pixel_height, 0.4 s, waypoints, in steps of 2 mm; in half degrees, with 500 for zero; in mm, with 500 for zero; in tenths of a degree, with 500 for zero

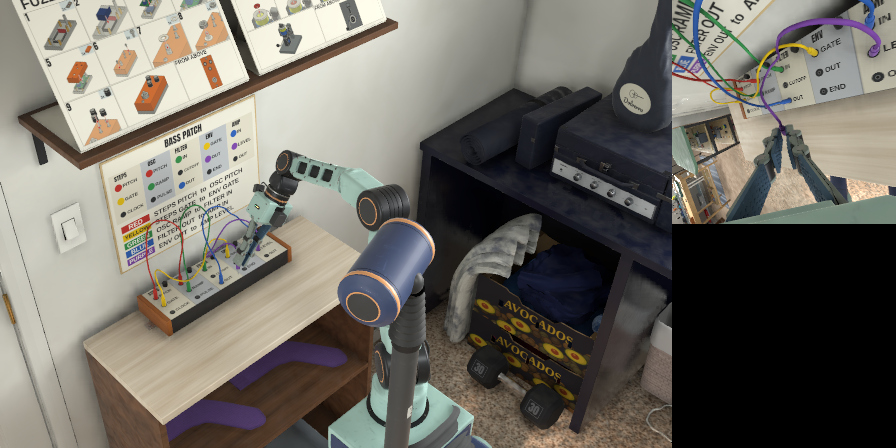R -223 1384 1604, -47 83 -31, 58 56 59, 9. Base. Camera 1532, 1 62 78, 100 -1 0

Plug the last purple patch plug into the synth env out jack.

R244242077548503514491 B500500500
